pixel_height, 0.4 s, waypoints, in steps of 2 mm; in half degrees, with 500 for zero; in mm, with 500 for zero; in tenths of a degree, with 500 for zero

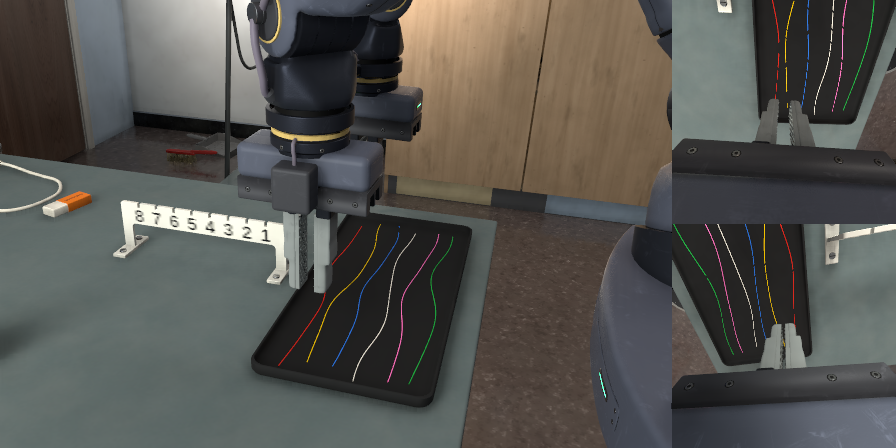R 38 290 697, 0 100 0, -94 0 34, 3. L -16 290 506, 1 100 -1, 95 -1 -32, 12. Base. Camera 1215, 1 43 90, 100 -2 0

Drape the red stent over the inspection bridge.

R347215448500504500504 L295299448500503501499 B500500500
